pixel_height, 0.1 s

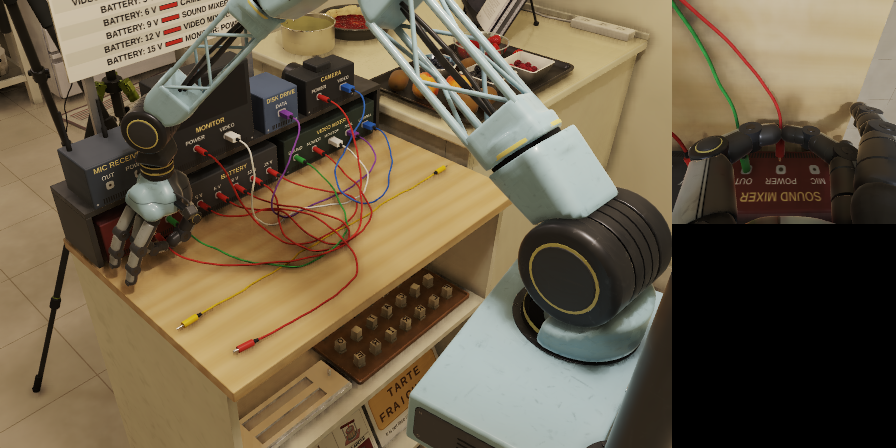R -336 793 1021, -8 100 4, -72 -3 -69, 0, tips 0 -15 158, 30 95 176, 0 6 161, -30 93 177. Camera 832, 0 59 81, 100 0 0

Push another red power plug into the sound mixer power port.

R165246039500500500500t500504498i500499500m500493496r500501500
